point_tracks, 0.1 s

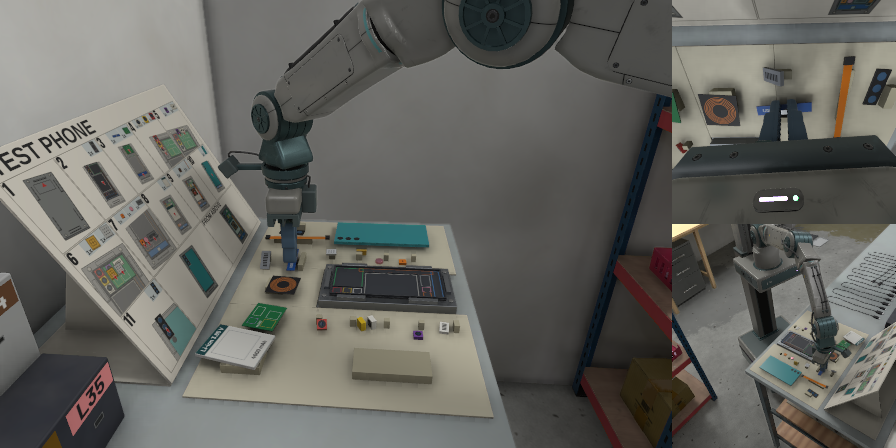R -74 46 745, 1 90 44, 2 -44 90, 8. Camera 390, -1 -90 -44
0: (285.3, 182.1, 0.692)
1: (288.2, 255.6, 0.733)
2: (290.2, 247.2, 0.758)

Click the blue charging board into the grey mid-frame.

0: (285.5, 171.1, 0.683)
1: (288.8, 245.0, 0.727)
2: (290.2, 239.1, 0.745)
